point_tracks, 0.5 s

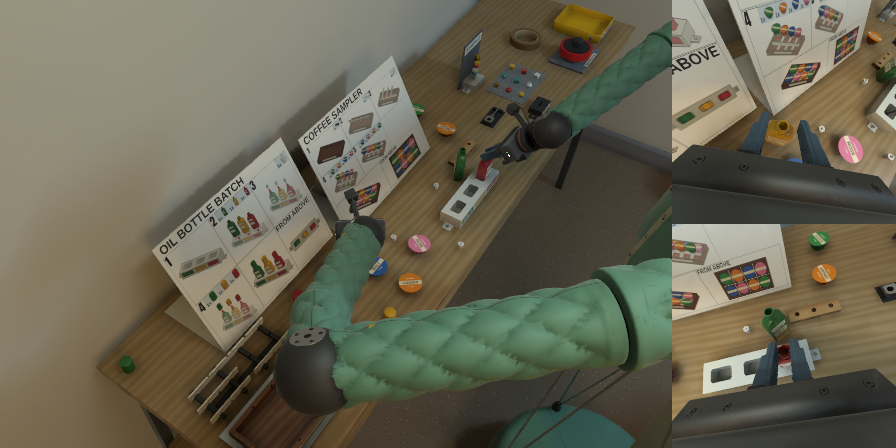R 405 -187 1691, -53 18 83, 60 -60 52, 17. L 51 5 1529, -3 -10 99, 100 -4 3, 40. Base. Camera 1270, -1 -66 -75
0: (522.1, 139.9, 1.592)
1: (483.8, 156.7, 1.682)
2: (490.4, 149.1, 1.701)
10: (359.7, 230.7, 1.410)
11: (368.7, 224.4, 1.530)
12: (343.8, 225.4, 1.528)
base: (0.000, 0.000, 0.000)

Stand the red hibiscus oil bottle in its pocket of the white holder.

0: (522.1, 140.3, 1.593)
1: (485.4, 155.2, 1.687)
2: (489.0, 151.1, 1.697)
10: (359.7, 231.9, 1.415)
11: (368.5, 225.4, 1.535)
12: (343.7, 226.4, 1.534)
